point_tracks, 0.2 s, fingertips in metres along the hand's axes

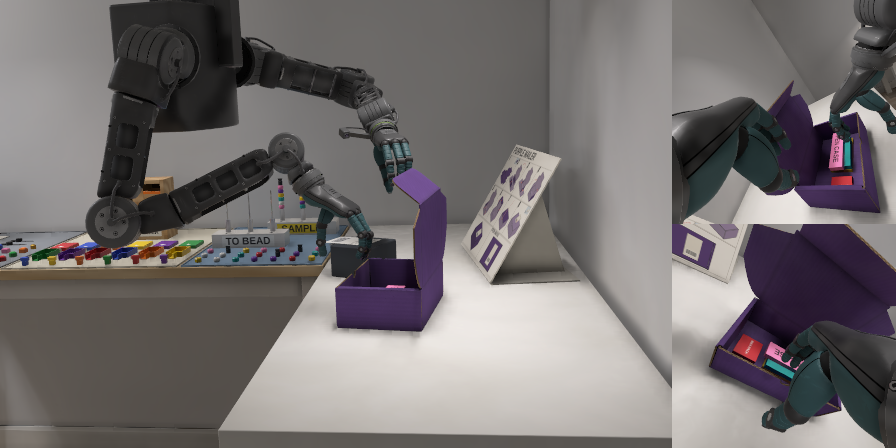R 14 53 1509, 5 98 18, 93 2 -37, 71, tips 15 4 124, 21 90 125, 4 90 125, -12 90 121. L 118 -86 1612, 11 96 -25, -16 27 95, 29, tips 15 -25 125, 21 -69 125, 4 -69 125, -13 -69 121. Base. Camera 422, -5 -98 -17
0: (339.5, 189.6, 1.487)
1: (321.1, 248.9, 1.525)
2: (363.9, 250.6, 1.492)
3 thumb: (0.015, 0.004, 0.124)
4 index: (0.021, 0.090, 0.125)
5 middle: (0.004, 0.090, 0.125)
6 ring: (-0.012, 0.090, 0.121)
10: (383.3, 129.3, 1.642)
11: (388.0, 185.8, 1.635)
12: (393.4, 178.4, 1.588)
13 thumb: (0.015, -0.025, 0.125)
14 index: (0.021, -0.069, 0.125)
15 middle: (0.004, -0.069, 0.125)
16 ring: (-0.013, -0.069, 0.121)
base: (0.000, 0.000, 0.000)

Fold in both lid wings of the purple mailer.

0: (340.3, 183.1, 1.451)
1: (320.3, 243.6, 1.496)
2: (370.5, 244.6, 1.457)
3 thumb: (0.015, -0.003, 0.124)
4 index: (0.021, 0.096, 0.125)
5 middle: (0.004, 0.096, 0.125)
6 ring: (-0.012, 0.098, 0.121)
10: (388.6, 130.3, 1.642)
11: (391.4, 187.0, 1.634)
12: (399.7, 178.7, 1.586)
13 thumb: (0.015, -0.023, 0.125)
14 index: (0.021, -0.071, 0.125)
15 middle: (0.004, -0.070, 0.125)
16 ring: (-0.013, -0.071, 0.122)
